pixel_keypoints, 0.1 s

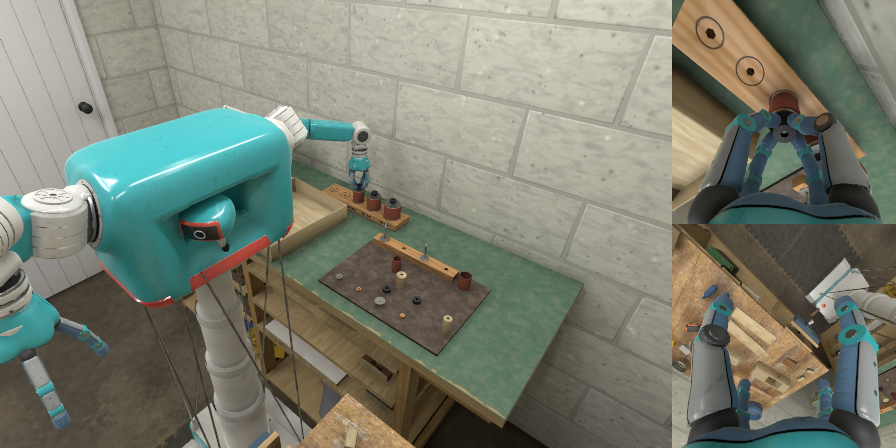R -365 194 507, -4 86 51, 68 -35 64, 126, tips 0 -73 123, 72 0 123, 0 72 123, -72 0 123. L 89 -153 1602, 2 82 57, 65 -44 61, 19, tips 0 14 123, 14 0 122, 0 -18 123, -19 0 124. Base. Camera 901, -1 -82 -58

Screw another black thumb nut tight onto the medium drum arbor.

R169623500 L522398500524439496520442504t499491495i488500494m497517492r518499491 B500500500
